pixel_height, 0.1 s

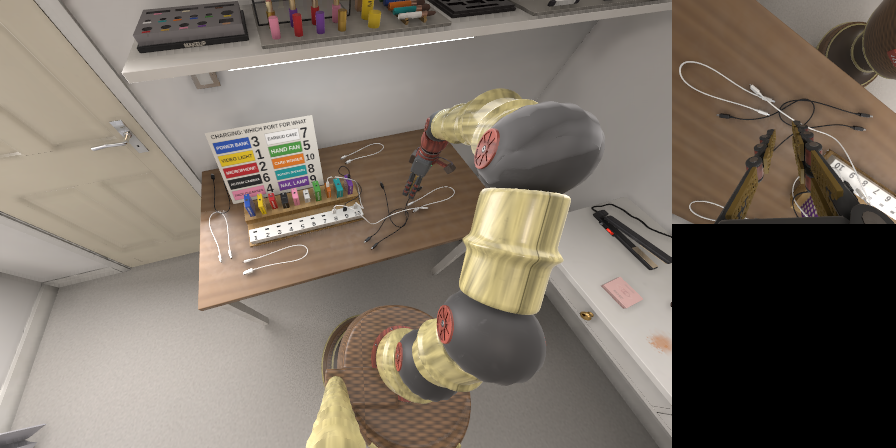R 291 676 551, -1 100 -1, -60 -1 -80, 27. Base. Camera 826, 0 86 51, 100 0 0

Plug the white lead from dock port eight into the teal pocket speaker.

R419191133500470499500
